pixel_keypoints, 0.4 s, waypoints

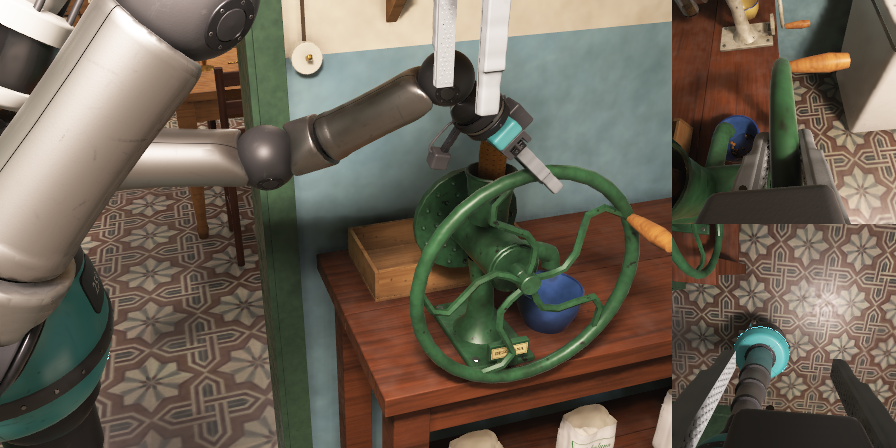R 112 -121 568, 4 89 46, 25 44 -86, 80. L 297 -63 910, 70 52 49, 25 46 -85, 22. Camera 743, -3 -89 -46

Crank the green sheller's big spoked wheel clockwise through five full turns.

R636107499605274499654317499 L625376489693457476669428499
